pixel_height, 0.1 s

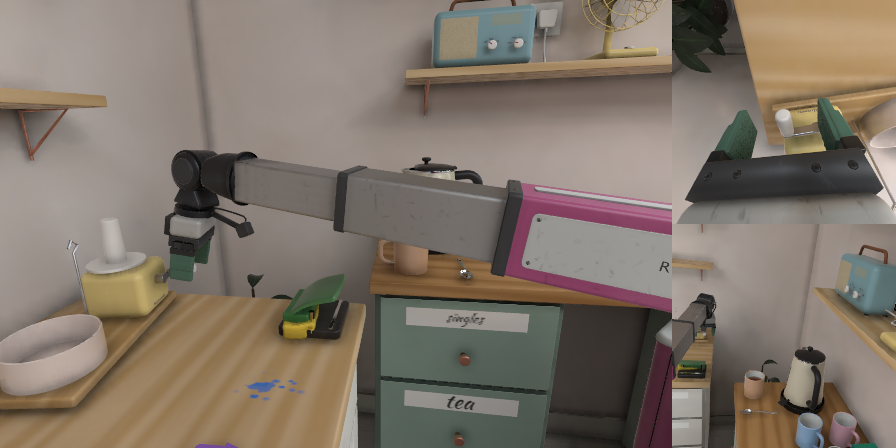R -287 256 667, -21 98 0, 1 0 -100, 76. Camera 342, -1 27 96, 100 3 0

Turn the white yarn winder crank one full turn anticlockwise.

R191245123500500500512
